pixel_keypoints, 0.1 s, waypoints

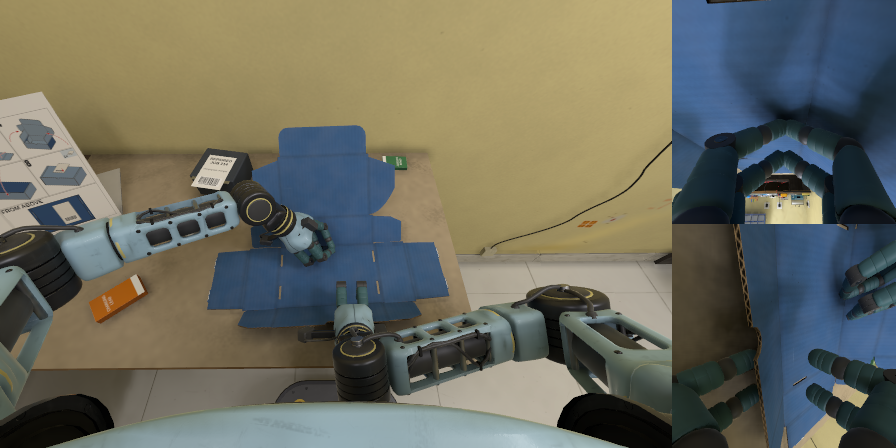R 29 172 566, -1 -6 100, -1 -100 -6, 39, tips 19 -28 112, 19 28 112, -19 28 112, -19 -28 112. L -26 62 656, 56 45 69, 0 -84 55, 0, tips 18 6 125, 19 -3 124, -19 -5 127, -19 5 127. Base. Head 0 56. Camera 600, 0 -56 -83

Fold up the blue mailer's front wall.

R517636494512636489511587501t500498500i500500499m500501500r500499499 L455507508488535508488546507t501487493i500522486m500527482r500474482 B500500500
